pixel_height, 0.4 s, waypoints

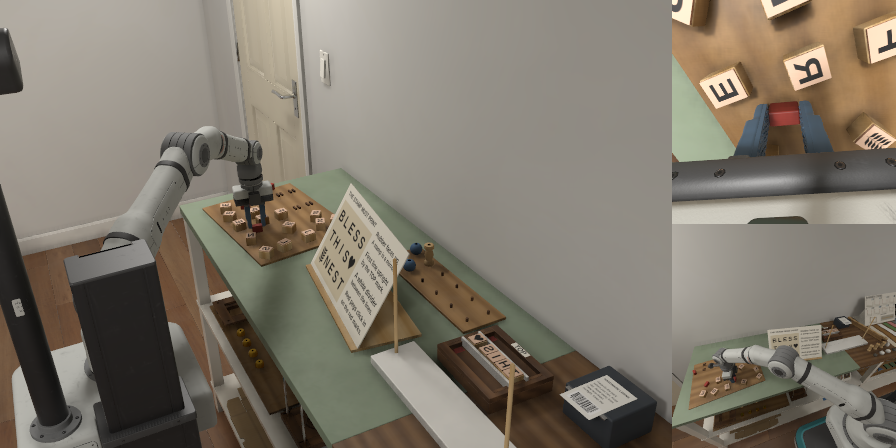R -287 943 1849, 1 100 0, 97 -1 26, 29. Base. Camera 978, -2 46 89, 100 5 0

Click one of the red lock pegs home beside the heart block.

R255213066500500500471 B500500500
